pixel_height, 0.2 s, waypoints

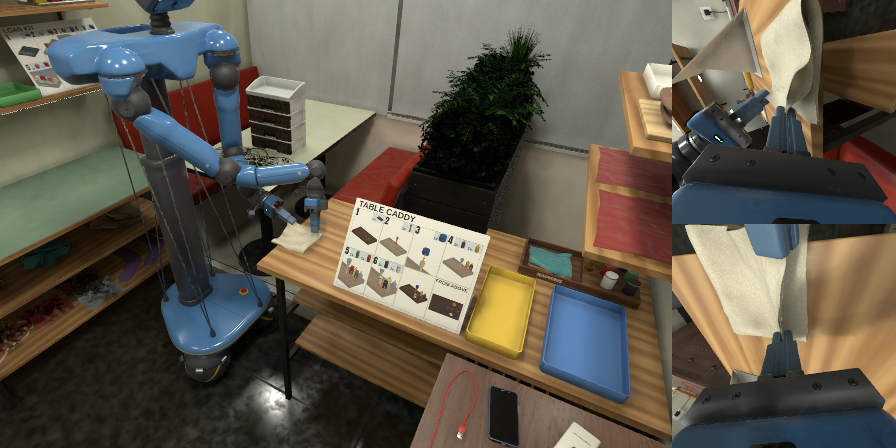R -60 871 1247, 0 93 -37, 36 35 86, 2. L -153 872 1299, 81 38 -45, -15 87 48, 2. Base. Camera 915, 1 56 83, 100 -2 0

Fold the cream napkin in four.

R315229035494499504498 L292222032487493509498 B500500500
